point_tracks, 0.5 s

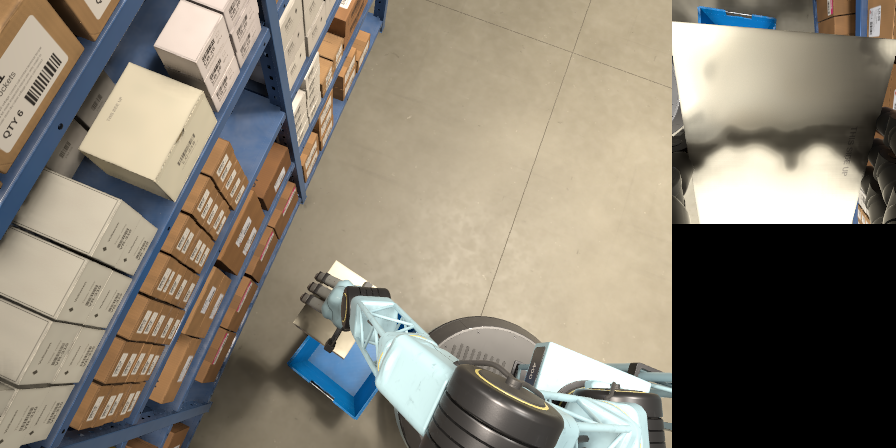R 13 199 1264, -15 15 98, -81 -58 -4, 144, tips 0 -83 178, 30 84 179, 0 84 180, -30 84 180. Camera 2203, 1 -26 -97
0: (349.7, 307.5, 1.147)
1: (368.7, 327.2, 1.267)
2: (312.5, 287.4, 1.261)
3: (0.000, -0.083, 0.178)
4: (0.030, 0.084, 0.179)
5: (0.000, 0.084, 0.180)
6: (-0.030, 0.084, 0.180)

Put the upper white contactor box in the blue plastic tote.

0: (353.9, 315.2, 1.197)
1: (368.8, 331.9, 1.317)
2: (320.0, 296.6, 1.311)
3: (0.000, -0.059, 0.182)
4: (0.030, 0.071, 0.182)
5: (0.000, 0.072, 0.183)
6: (-0.030, 0.073, 0.183)
